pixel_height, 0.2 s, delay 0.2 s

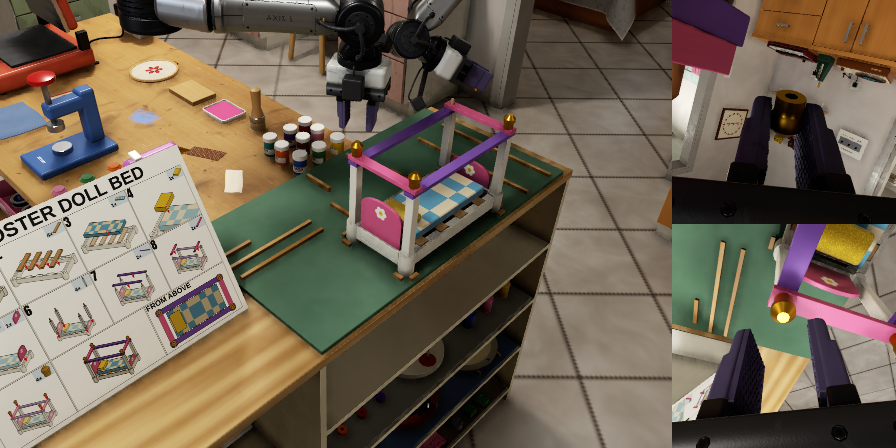R 40 542 955, 0 100 0, 96 0 -26, 34. L 293 585 1195, 89 46 -1, -7 15 99, 21. Base. Camera 817, 0 63 78, 100 -1 0

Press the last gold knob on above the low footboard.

R357118275 L458072264514505470479 B500500500
